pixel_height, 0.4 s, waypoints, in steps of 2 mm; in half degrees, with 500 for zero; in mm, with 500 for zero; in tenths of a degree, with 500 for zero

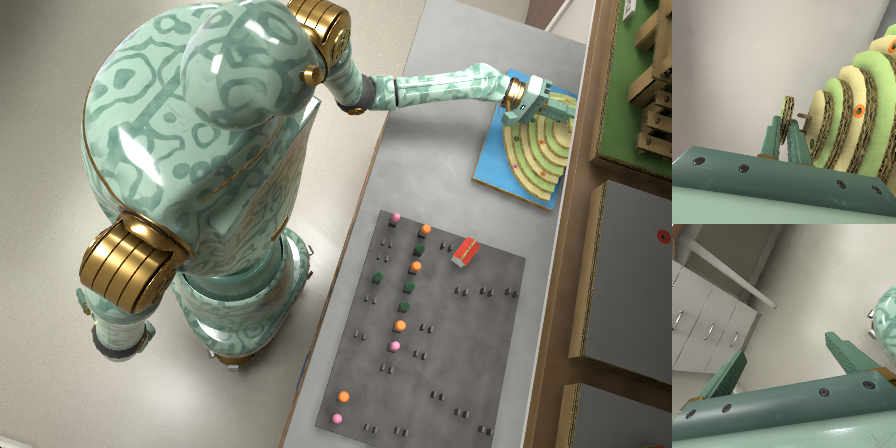R -447 1415 319, -57 53 63, 81 47 34, 110. L 636 965 637, 94 -1 -35, 1 100 1, 11. Base. Camera 1945, 11 93 35, 99 -11 0

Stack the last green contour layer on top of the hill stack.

L566118484500500500498 B500500500
